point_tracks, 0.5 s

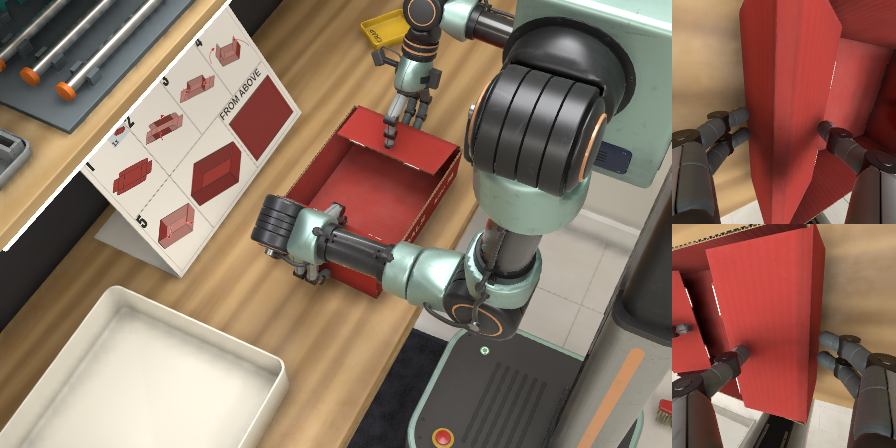R 116 -165 1452, -15 80 59, 50 -45 74, 70, tips 0 -44 144, 12 43 145, -12 43 145. L -10 38 1373, 29 16 94, 43 -90 2, 70, tips 0 44 144, 12 -43 145, -12 -43 145. Base. Camera 1202, -5 -56 -82
0: (414.0, 68.7, 1.381)
1: (388.9, 139.5, 1.418)
2: (411.0, 120.8, 1.485)
3: (0.000, -0.044, 0.144)
4: (0.012, 0.043, 0.145)
5: (-0.012, 0.043, 0.145)
10: (306.0, 235.4, 1.260)
11: (340.6, 221.7, 1.374)
12: (317.6, 270.0, 1.372)
13: (0.000, 0.044, 0.144)
14: (0.012, -0.043, 0.145)
15: (-0.012, -0.043, 0.145)
base: (0.000, 0.000, 0.000)

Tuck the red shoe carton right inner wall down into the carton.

0: (416.0, 84.9, 1.427)
1: (390.7, 153.4, 1.459)
2: (411.9, 136.3, 1.529)
3: (0.000, -0.044, 0.145)
5: (-0.012, 0.043, 0.146)
10: (306.3, 235.2, 1.262)
11: (339.4, 224.8, 1.378)
12: (316.1, 271.9, 1.372)
13: (0.000, 0.042, 0.144)
